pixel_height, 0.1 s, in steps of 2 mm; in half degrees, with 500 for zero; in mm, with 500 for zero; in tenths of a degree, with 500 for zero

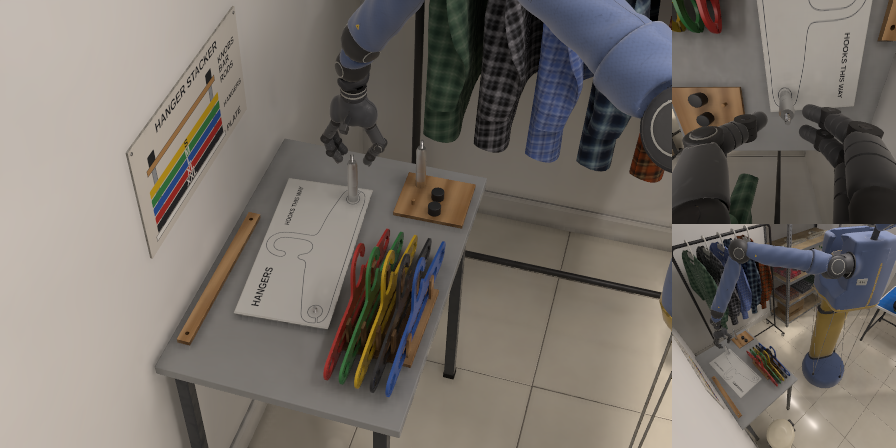R -9 1573 1806, -1 100 3, -93 -2 37, 44, tips 0 -34 176, 15 33 178, -15 32 178. Base. Camera 2504, -2 71 71, 100 3 0

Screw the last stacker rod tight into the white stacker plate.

R357138485514477508499t500499500i500500500m500500500 B500500500
